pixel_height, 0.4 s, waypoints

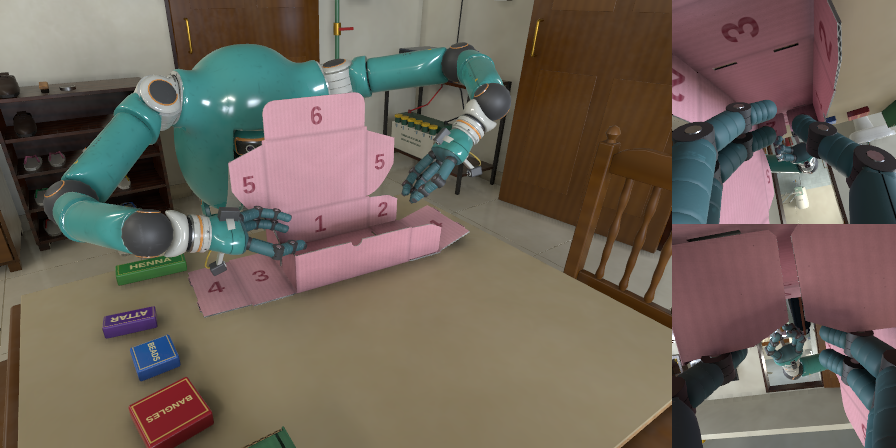R -83 379 696, 85 25 46, -45 -12 89, 56, tips 0 -38 145, 12 35 147, -12 36 147. L 154 350 804, -64 68 -35, 25 -25 -94, 11, tips 0 15 145, 12 -14 146, -12 -13 146. Base. Camera 475, 0 46 89, 100 0 0

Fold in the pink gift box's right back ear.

R288234092501500501499t500500500i500499500m500500500 L414190092481516510501t500499500i500500500 B500500500
